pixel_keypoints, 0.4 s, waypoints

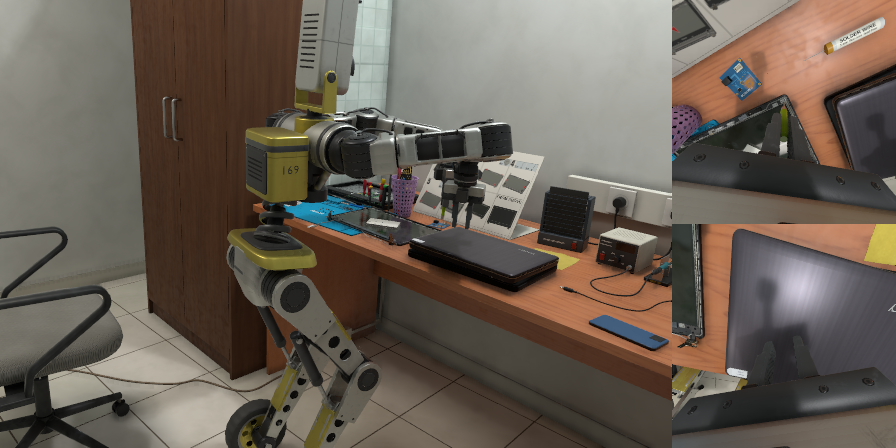R 365 -1 1659, -3 94 34, 93 15 -34, 26. L 360 -71 1881, -7 95 31, 6 31 -95, 10. Base. Camera 1320, 4 -96 -29

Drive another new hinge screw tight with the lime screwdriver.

R627439500 L612411499608465502606462496 B500500500
